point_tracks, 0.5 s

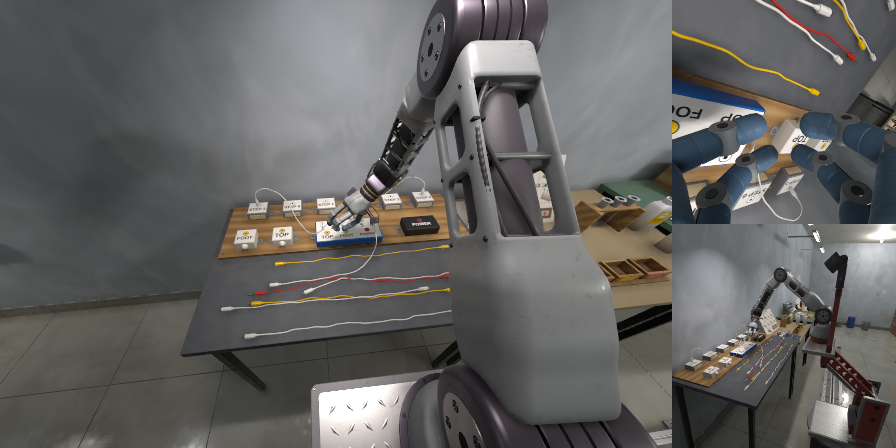R 1 8 762, -63 64 44, -57 1 -82, 22, tips 18 -19 131, 18 19 130, -18 13 147, -18 -13 147. Base. Head -6 45. Camera 692, 0 -71 -70
0: (359.0, 201.2, 0.709)
1: (338.6, 225.2, 0.779)
2: (331.6, 225.4, 0.745)
3: (0.018, -0.019, 0.131)
4: (0.018, 0.019, 0.130)
5: (-0.018, 0.013, 0.147)
6: (-0.018, -0.013, 0.147)
base: (0.000, 0.000, 0.000)
head: (-0.100, 0.780)

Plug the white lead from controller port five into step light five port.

0: (347.4, 211.7, 0.699)
1: (326.0, 236.5, 0.758)
2: (317.1, 232.8, 0.729)
4: (0.018, 0.020, 0.131)
head: (-0.101, 0.780)
